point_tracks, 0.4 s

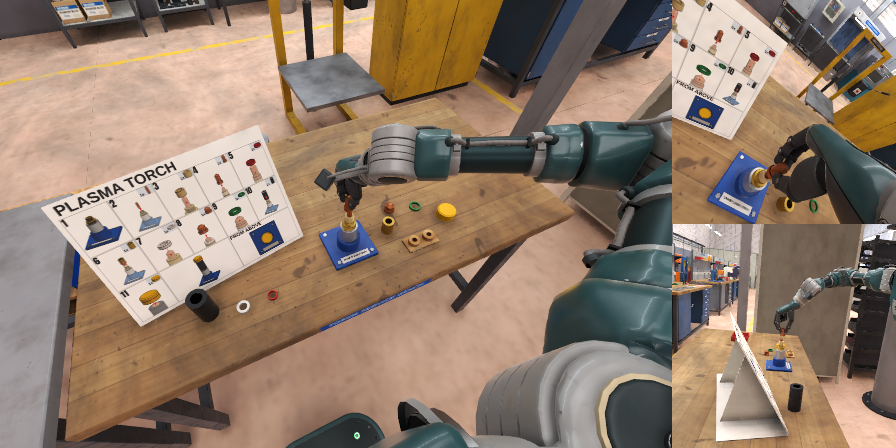R 29 -51 636, 0 61 79, -39 -73 56, 9, tips 15 35 124, 24 60 125, 6 59 125, -10 43 56, -22 42 51. Base. Head -24 53. Camera 659, 0 -60 -80
0: (350.9, 155.0, 0.540)
1: (351.5, 203.8, 0.628)
2: (345.8, 194.5, 0.644)
3: (0.015, 0.035, 0.124)
4: (0.024, 0.060, 0.125)
5: (0.006, 0.059, 0.125)
6: (-0.010, 0.043, 0.056)
7: (-0.022, 0.042, 0.051)
base: (0.000, 0.000, 0.000)
head: (-0.413, 0.918)

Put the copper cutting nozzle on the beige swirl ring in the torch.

0: (351.8, 158.2, 0.549)
1: (351.4, 204.3, 0.639)
2: (347.6, 198.0, 0.650)
3: (0.016, 0.044, 0.122)
4: (0.023, 0.055, 0.124)
5: (0.006, 0.054, 0.124)
7: (-0.021, 0.042, 0.051)
